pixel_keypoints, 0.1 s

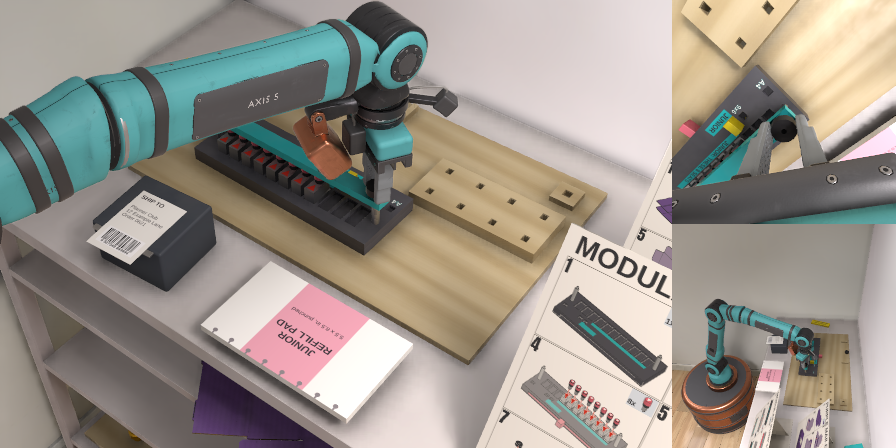R 54 -52 1312, 0 70 71, 34 67 -66, 28. Camera 1820, -1 -70 -71

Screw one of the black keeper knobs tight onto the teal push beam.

R542336500534425499545456501
